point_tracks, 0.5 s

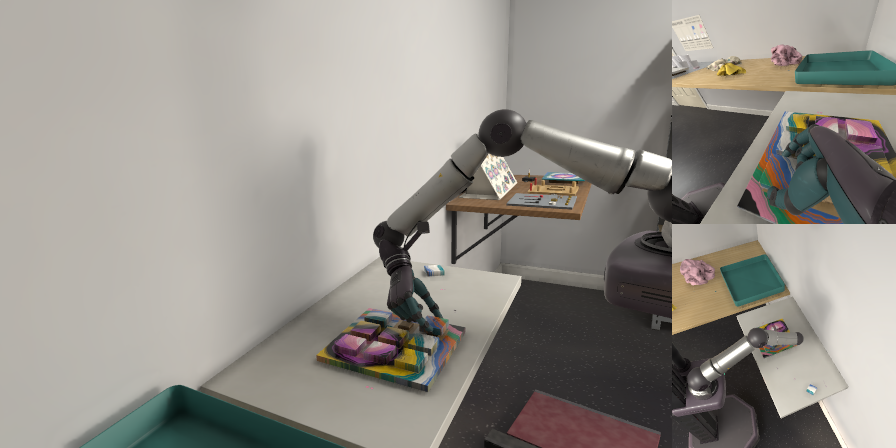R 209 210 1004, 62 77 -14, -51 26 -82, 29, tips 15 16 124, 14 76 125, 6 45 63, -10 42 56, -22 42 51. Camera 524, -6 -96 -26
0: (396.0, 276.4, 1.021)
1: (435.3, 315.2, 1.025)
2: (427.7, 325.0, 0.984)
3: (0.015, 0.016, 0.124)
4: (0.014, 0.076, 0.125)
5: (0.006, 0.045, 0.063)
6: (-0.010, 0.042, 0.056)
7: (-0.022, 0.042, 0.051)

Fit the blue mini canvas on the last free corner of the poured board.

0: (396.1, 281.4, 1.024)
1: (434.1, 321.5, 1.022)
2: (428.8, 328.4, 0.994)
3: (0.016, 0.032, 0.122)
4: (0.016, 0.061, 0.122)
6: (-0.010, 0.042, 0.057)
7: (-0.021, 0.041, 0.052)
